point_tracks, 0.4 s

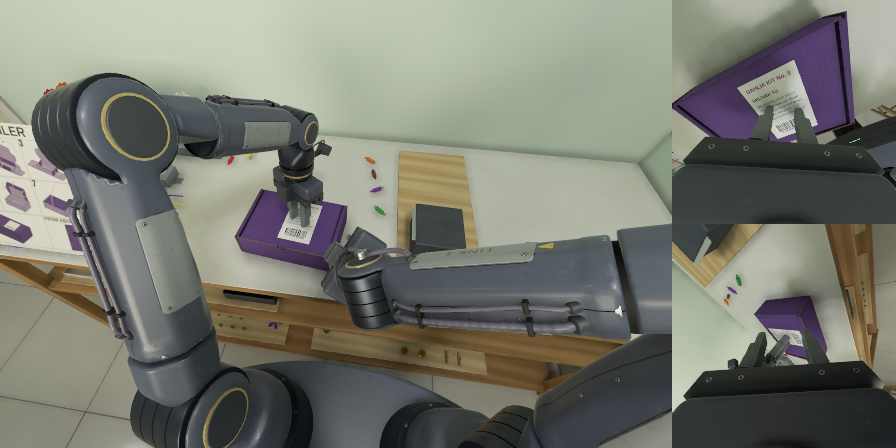R 14 55 569, -13 -9 99, -54 84 1, 50. L -86 -16 713, -4 72 69, 72 50 -48, 30. Base. Camera 1403, 0 -60 -80
0: (355.0, 267.9, 0.450)
1: (352.9, 236.8, 0.569)
2: (332.5, 268.4, 0.569)
10: (296.2, 173.7, 0.630)
11: (305.6, 221.6, 0.701)
12: (291.6, 211.2, 0.725)
base: (0.000, 0.000, 0.000)

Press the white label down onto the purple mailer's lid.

0: (354.1, 266.4, 0.452)
1: (352.2, 236.3, 0.570)
2: (331.9, 267.9, 0.570)
10: (292.4, 175.4, 0.611)
11: (302.6, 224.7, 0.682)
12: (288.3, 213.9, 0.706)
